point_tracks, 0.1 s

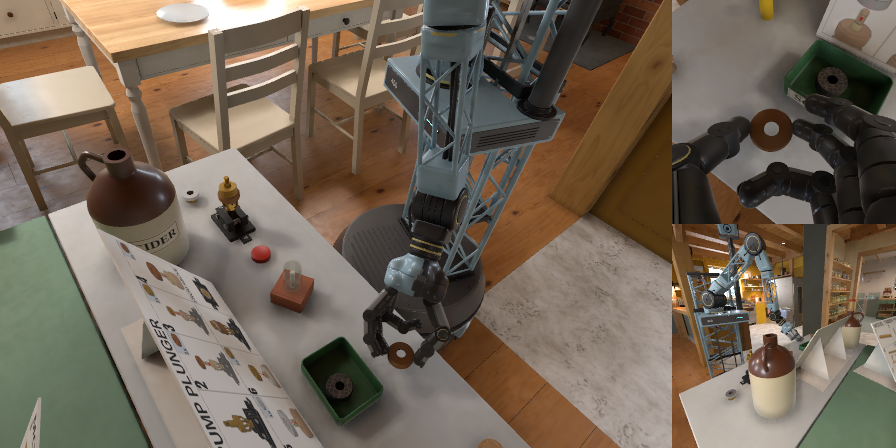R 111 228 784, -29 96 5, -93 -29 20, 44, tips 0 -49 173, 30 30 178, 0 18 179, -30 -25 119. Camera 767, 7 -69 -72
0: (413.4, 284.4, 0.778)
1: (410.9, 351.5, 0.777)
2: (377.9, 339.5, 0.791)
3: (0.000, -0.049, 0.173)
4: (0.030, 0.030, 0.178)
5: (0.000, 0.018, 0.179)
6: (-0.030, -0.025, 0.119)

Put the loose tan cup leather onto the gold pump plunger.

0: (397.8, 261.6, 0.779)
1: (389.2, 326.8, 0.782)
2: (364.7, 316.8, 0.793)
3: (0.000, -0.044, 0.177)
5: (0.000, 0.006, 0.175)
